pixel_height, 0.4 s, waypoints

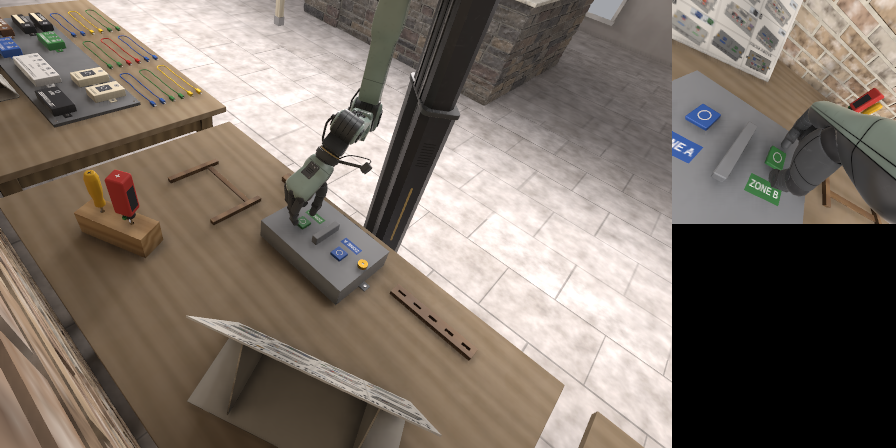R 39 742 747, 0 100 2, -73 1 -68, 25, tips 19 25 148, 20 86 150, 8 53 81, -14 50 73. Base. Camera 835, 12 71 70, 99 -17 0

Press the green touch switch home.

R310209099508500491501t500500500i500500500m500499508r500499506 B500500500
